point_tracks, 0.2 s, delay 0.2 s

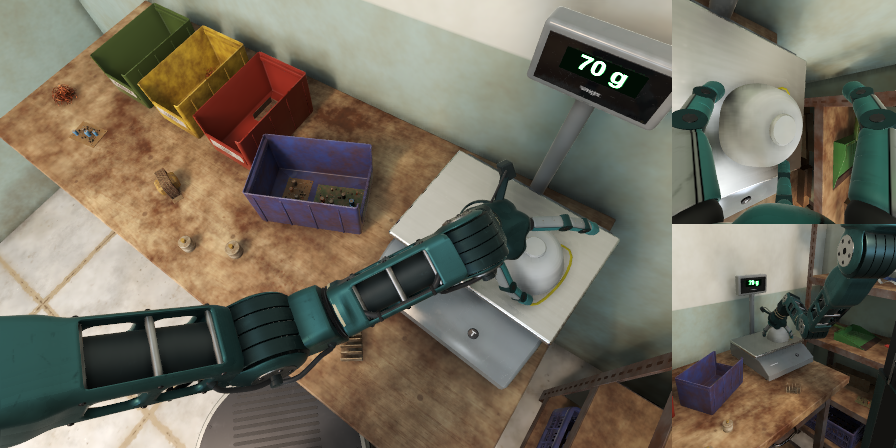R 318 38 659, 80 24 54, 33 57 -75, 147, tips 0 -82 153, 70 41 153, -71 41 153. Camera 801, -13 -45 -88
0: (490.2, 229.5, 0.594)
1: (502.4, 217.7, 0.721)
2: (576.3, 282.8, 0.596)
3: (0.000, -0.082, 0.153)
4: (0.070, 0.041, 0.153)
5: (-0.071, 0.041, 0.153)

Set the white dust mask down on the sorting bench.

0: (489.2, 232.1, 0.601)
1: (502.5, 220.8, 0.726)
2: (572.7, 283.1, 0.606)
3: (0.000, -0.079, 0.153)
4: (0.068, 0.040, 0.153)
5: (-0.069, 0.040, 0.153)
